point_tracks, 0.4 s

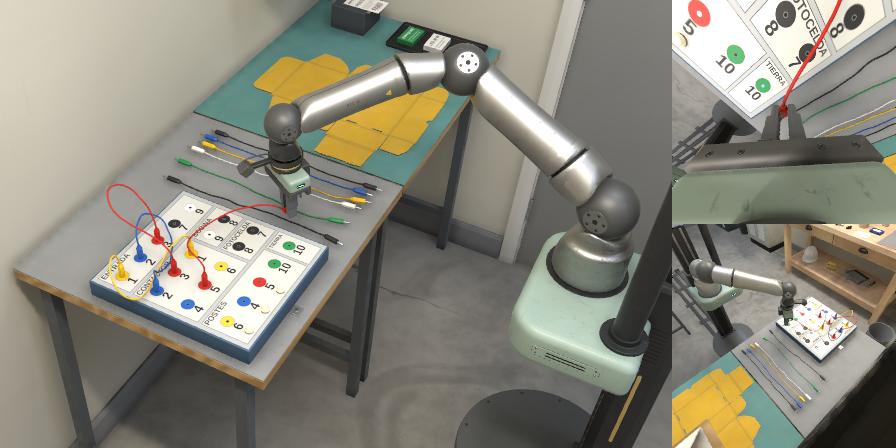R -97 -32 1790, 1 71 70, -52 -59 61, 11. Camera 1284, 6 -74 -67
0: (285.5, 163.8, 1.706)
1: (292.1, 212.0, 1.780)
2: (284.8, 203.4, 1.799)

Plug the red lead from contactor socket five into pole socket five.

0: (287.8, 166.3, 1.616)
1: (273.2, 216.2, 1.685)
2: (273.2, 209.5, 1.700)
